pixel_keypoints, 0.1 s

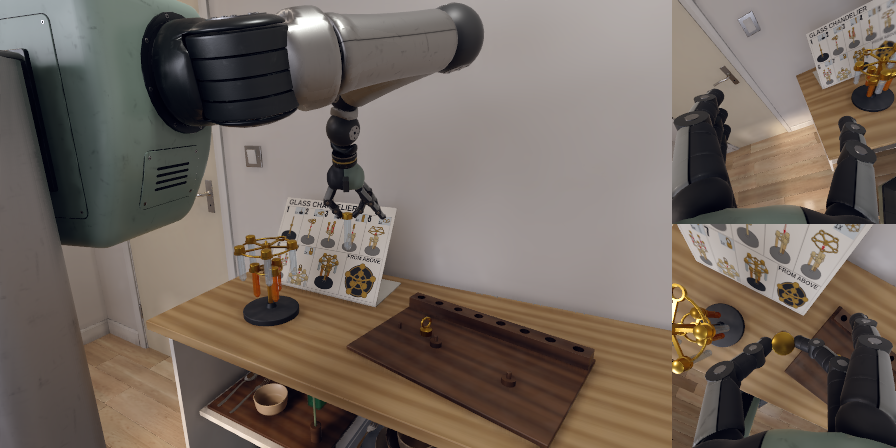R 30 -30 1038, 6 79 61, 100 -5 -3, 22, tips 0 -21 145, 23 79 145, 0 18 147, -23 89 140. L -608 -123 1003, 50 15 85, 67 56 -49, 126, tips 0 76 145, 23 -74 147, 0 -74 147, -23 -74 147. Base. Camera 1345, -3 -96 -26

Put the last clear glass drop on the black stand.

R491415521487474519497473521t500511496i500500500m500484494r500500500 L206406500 B500500500
